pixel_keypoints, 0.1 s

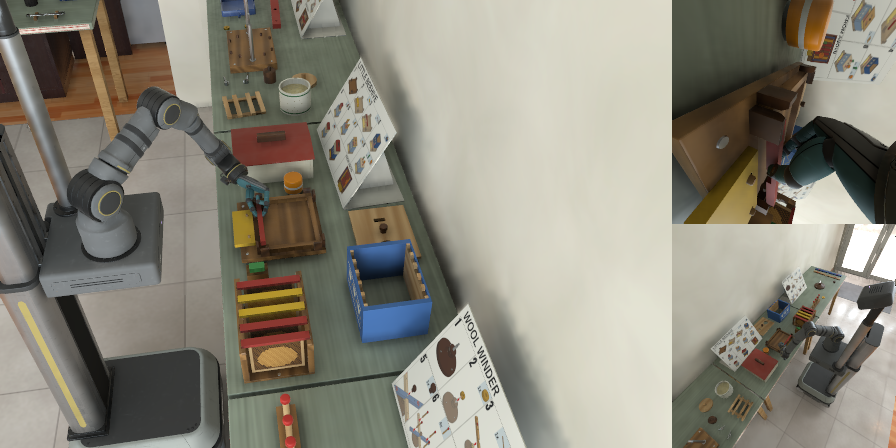R -220 -32 1920, 11 97 -20, 99 -9 9, 3, tips 13 28 104, 13 49 105, 5 38 53. Base. Camera 1350, 0 -73 -69

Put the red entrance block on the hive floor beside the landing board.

R420423502421483502426483502t501513496i502487495m500500500 B500500500
